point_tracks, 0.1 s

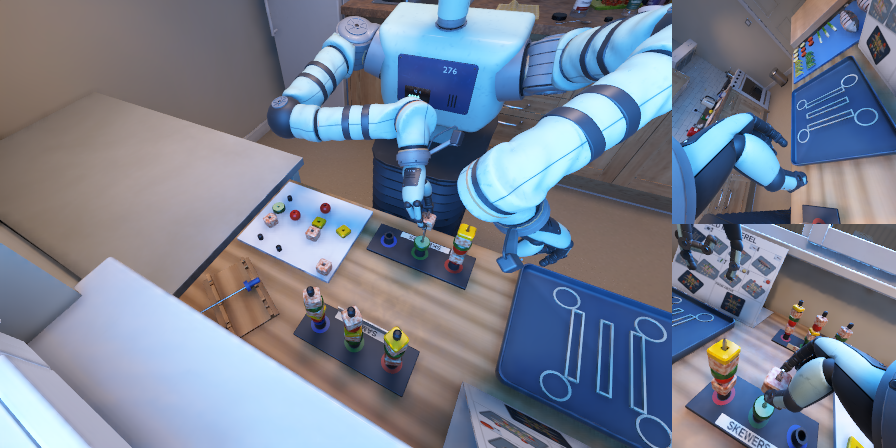R 188 -9 641, 43 72 54, -50 69 -52, 15, tips 13 20 104, 13 56 105, 6 38 53. L 300 61 483, 8 60 80, -100 8 4, 27, tips 13 -12 105, 12 -66 105, 5 -36 62. Base. Camera 634, -8 -63 -77
0: (407.6, 171.5, 0.577)
1: (428.2, 212.8, 0.650)
2: (422.4, 224.2, 0.632)
3: (0.013, 0.020, 0.104)
4: (0.013, 0.056, 0.105)
5: (0.006, 0.038, 0.053)
10: (566.2, 214.1, 0.388)
11: (511.4, 263.1, 0.484)
12: (541.8, 260.7, 0.482)
13: (0.013, -0.012, 0.105)
14: (0.012, -0.066, 0.105)
15: (0.005, -0.036, 0.062)
base: (0.000, 0.000, 0.000)

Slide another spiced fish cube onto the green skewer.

0: (405.6, 184.8, 0.603)
1: (424.5, 225.4, 0.673)
2: (421.2, 231.9, 0.662)
3: (0.013, 0.028, 0.102)
4: (0.014, 0.050, 0.104)
10: (565.9, 214.2, 0.388)
11: (511.2, 263.2, 0.484)
12: (541.8, 260.7, 0.482)
13: (0.012, -0.012, 0.105)
15: (0.005, -0.037, 0.062)
